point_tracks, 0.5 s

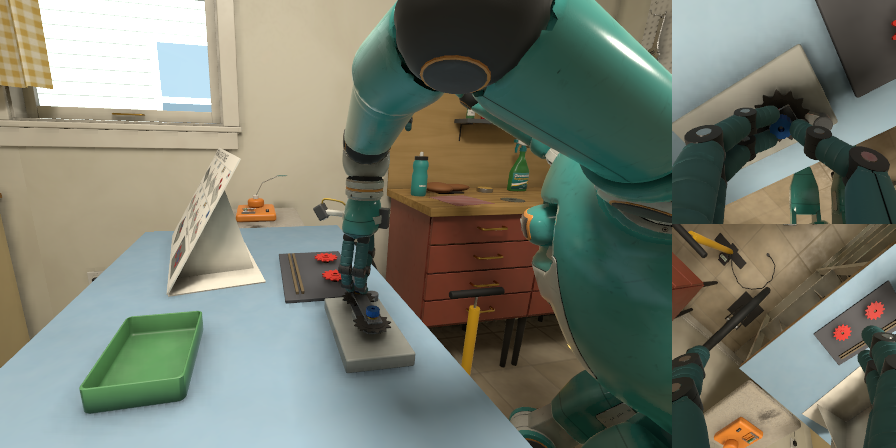R 167 -253 869, -3 97 26, -42 22 -88, 126, tips 0 -75 146, 12 74 147, -12 74 147. L 40 99 578, -3 96 27, 37 -24 90, 9, tips 0 13 144, 12 -12 146, -12 -12 145. Base. Camera 318, 3 -97 -26
0: (404.7, 72.8, 0.838)
1: (407.4, 124.6, 0.933)
2: (393.2, 122.7, 0.804)
3: (0.000, -0.075, 0.146)
4: (0.012, 0.074, 0.147)
5: (-0.012, 0.074, 0.147)
10: (362.1, 212.6, 0.546)
11: (361.0, 278.4, 0.591)
12: (355.8, 284.9, 0.565)
13: (0.000, 0.013, 0.144)
14: (0.012, -0.012, 0.146)
15: (-0.012, -0.012, 0.145)
base: (0.000, 0.000, 0.000)

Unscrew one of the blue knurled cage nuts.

0: (404.8, 72.7, 0.838)
1: (407.5, 124.5, 0.933)
2: (393.3, 122.6, 0.804)
10: (360.6, 212.8, 0.545)
11: (352.4, 279.9, 0.583)
12: (361.5, 283.7, 0.570)
13: (0.000, 0.007, 0.140)
14: (0.012, -0.005, 0.143)
15: (-0.012, -0.007, 0.143)
